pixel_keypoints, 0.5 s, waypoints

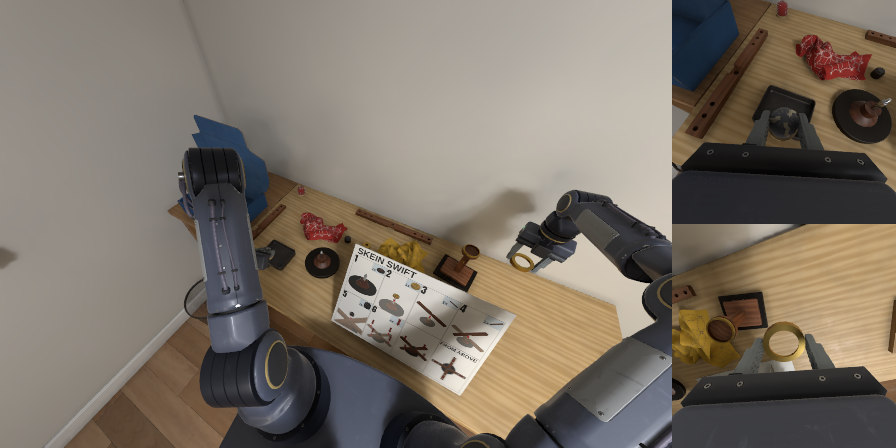R 554 109 697, 0 66 75, 75 50 -43, 59. L -257 103 862, 17 -9 98, 97 18 -15, 38. Base. Camera 1572, 0 -66 -75

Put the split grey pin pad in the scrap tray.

R713516499673544496698564503 L419547548441538543429535541 B500500500
